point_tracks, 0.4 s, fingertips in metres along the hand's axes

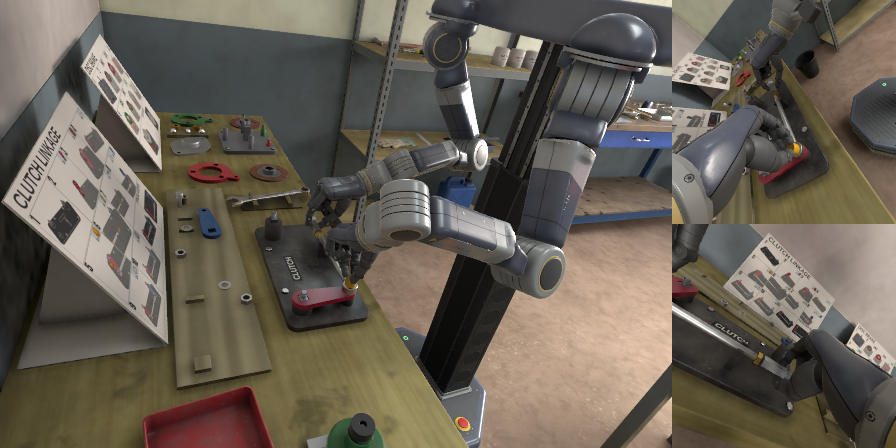R -49 -3 931, -57 77 28, -75 -35 -56, 6, tips 16 32 124, 16 60 125, 7 45 63, -11 42 56, -22 41 51. L 30 90 744, -17 83 53, 34 56 -75, 3, tips 15 -38 124, 24 -56 125, 7 -56 125, -10 -40 66, -22 -40 59. Base. Camera 527, 15 -85 -51
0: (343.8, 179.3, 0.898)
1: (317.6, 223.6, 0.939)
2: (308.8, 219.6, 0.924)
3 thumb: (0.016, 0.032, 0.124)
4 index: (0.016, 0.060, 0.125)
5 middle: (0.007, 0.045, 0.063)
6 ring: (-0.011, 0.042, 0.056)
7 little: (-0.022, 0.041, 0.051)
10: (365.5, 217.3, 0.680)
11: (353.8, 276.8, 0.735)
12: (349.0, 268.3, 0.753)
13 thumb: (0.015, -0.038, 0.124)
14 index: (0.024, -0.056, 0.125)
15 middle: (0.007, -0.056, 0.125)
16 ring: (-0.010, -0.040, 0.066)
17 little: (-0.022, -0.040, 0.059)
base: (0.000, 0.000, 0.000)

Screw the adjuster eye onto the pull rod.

0: (353.8, 187.4, 0.918)
1: (317.0, 224.9, 0.939)
2: (311.6, 220.3, 0.927)
3 thumb: (0.018, 0.051, 0.117)
4 index: (0.019, 0.043, 0.118)
6 ring: (-0.011, 0.043, 0.056)
7 little: (-0.021, 0.041, 0.051)
10: (363.9, 222.6, 0.685)
11: (354.4, 282.9, 0.737)
12: (348.0, 271.9, 0.761)
14 index: (0.023, -0.055, 0.126)
15 middle: (0.007, -0.071, 0.132)
17 little: (-0.021, -0.040, 0.059)
